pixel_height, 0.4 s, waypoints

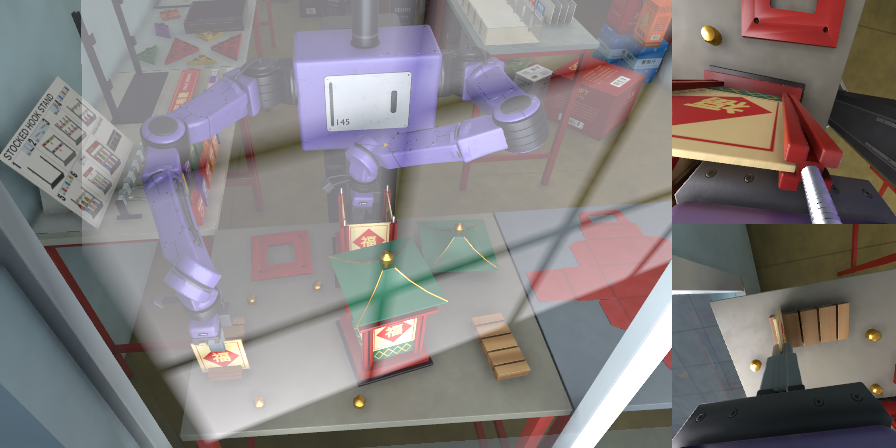R -271 863 558, 0 100 0, -7 0 100, 2. L 20 885 924, -11 99 -1, -5 0 100, 2. Base. Camera 971, -3 69 72, 100 4 0

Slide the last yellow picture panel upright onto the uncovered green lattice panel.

R216343107500500500498 L356224075500500500518 B500500500
